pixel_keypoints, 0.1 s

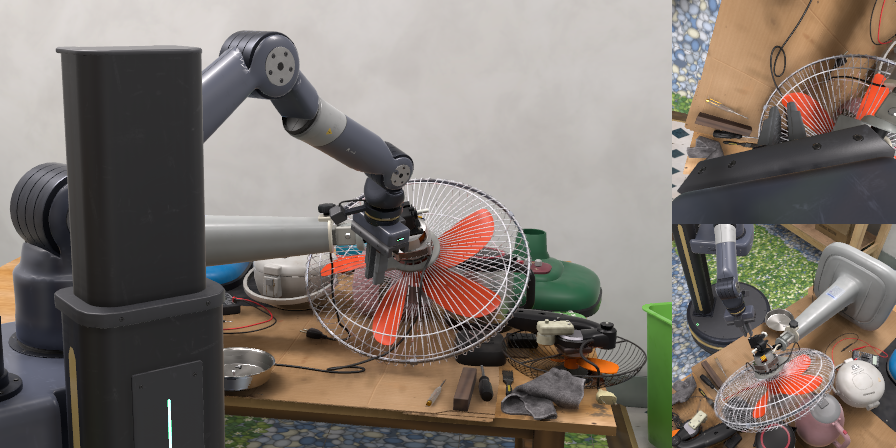R 71 93 1755, -8 86 50, -58 -45 68, 13. Camera 683, 1 -98 -22

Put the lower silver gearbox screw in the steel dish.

R568475492565561498558545499
